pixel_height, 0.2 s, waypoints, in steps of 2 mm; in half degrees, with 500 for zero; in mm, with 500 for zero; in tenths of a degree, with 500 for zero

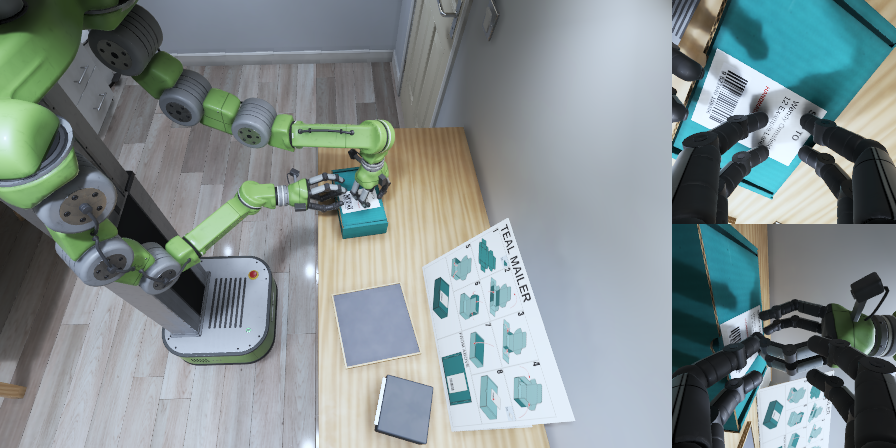R 5 897 640, 98 12 16, 12 -99 2, 44, tips 19 -30 146, 18 30 146, -18 30 147, -18 -30 147. L 96 936 654, 2 100 0, 77 -2 63, 29, tips 18 22 147, 18 -23 147, -18 -22 147, -18 23 147. Base. Camera 1867, 0 86 51, 100 1 0

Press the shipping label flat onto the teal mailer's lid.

R330193488499500506501t500500500i500500500m500500500r500500500 L369194468500500500499t500500500i500500500m500500500r500503500 B500500500
